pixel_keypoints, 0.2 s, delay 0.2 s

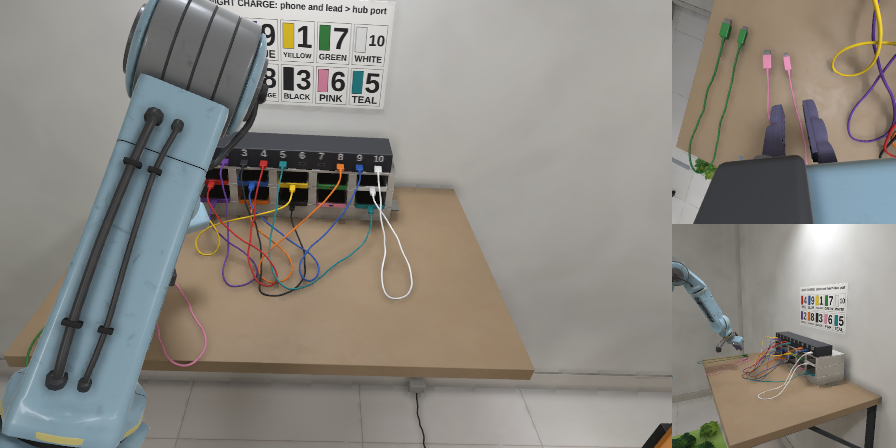R -319 30 827, -37 36 86, 84 -28 47, 19. Camera 609, 5 -83 -56

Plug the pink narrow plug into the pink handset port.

R325509581312545572332536570
